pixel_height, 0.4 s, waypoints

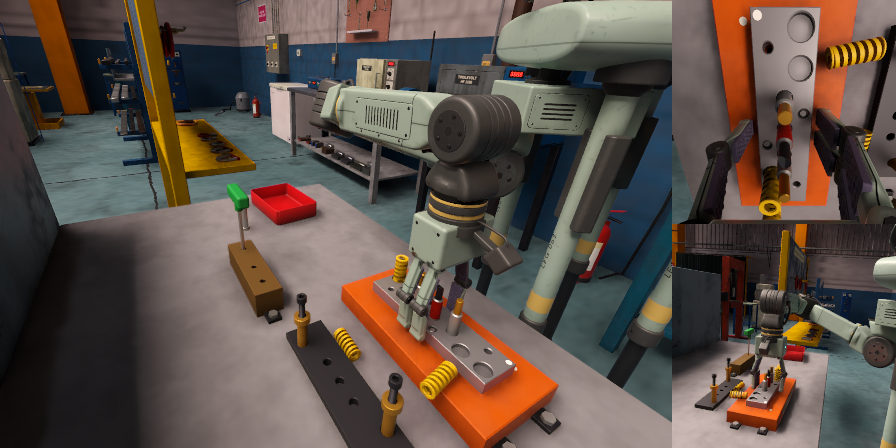R 146 306 349, 0 100 -1, -87 0 -50, 68. Base. Camera 364, 1 45 89, 100 -3 0

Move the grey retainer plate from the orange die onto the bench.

R433314052500499499500 B500500500
